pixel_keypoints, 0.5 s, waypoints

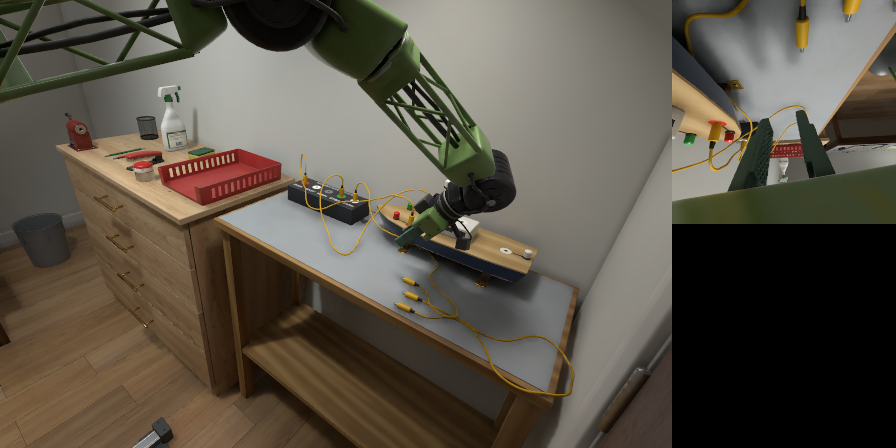R 154 34 803, -51 47 72, -53 48 -70, 31. Base. Camera 1345, 6 -88 -48

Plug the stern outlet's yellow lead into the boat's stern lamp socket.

R621530461580550462571565458 B500500500
